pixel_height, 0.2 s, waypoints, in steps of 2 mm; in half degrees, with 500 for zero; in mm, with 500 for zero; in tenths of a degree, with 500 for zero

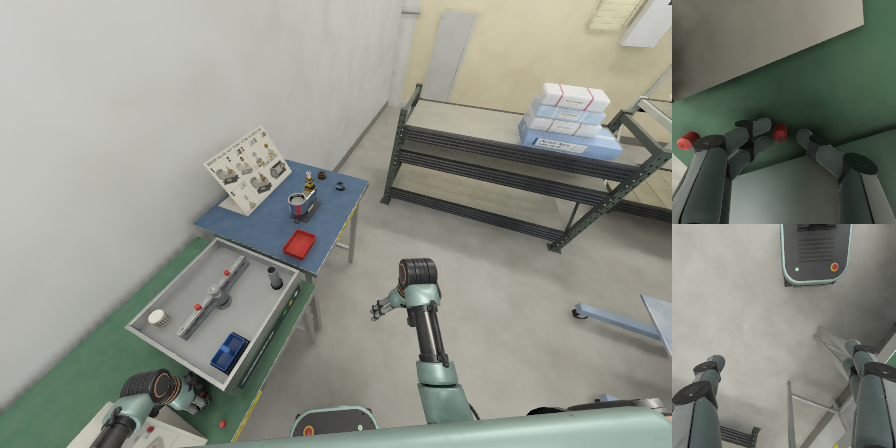R 191 707 278, 0 100 0, -100 0 -7, 126, tips 0 -75 146, 12 74 147, -12 74 147. L -419 882 96, 8 99 7, -65 0 76, 27, tips 0 23 145, 12 -22 146, -12 -22 147. Base. Camera 1661, 0 74 68, 100 0 0

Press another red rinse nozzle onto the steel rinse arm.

R396311477 L200392390500500500491t500497500i500504500m500505499 B500500500
